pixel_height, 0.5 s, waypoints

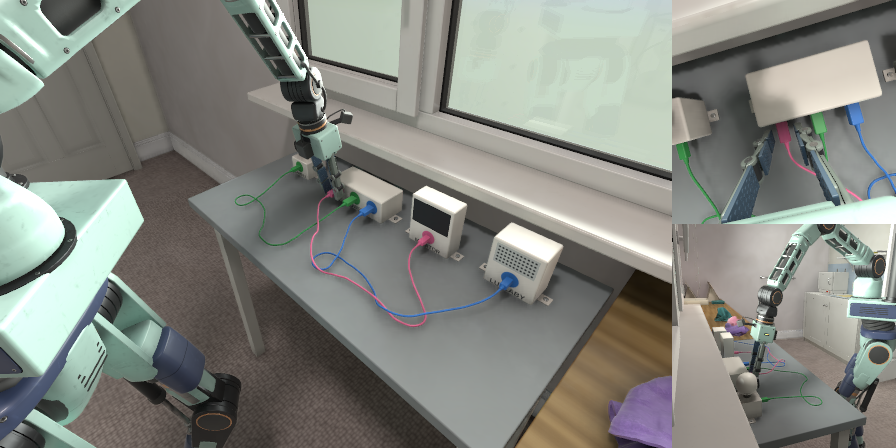R -36 524 827, 16 98 14, 67 -1 -74, 36. Base. Camera 578, -3 61 79, 100 5 0

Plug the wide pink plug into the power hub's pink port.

R305171131
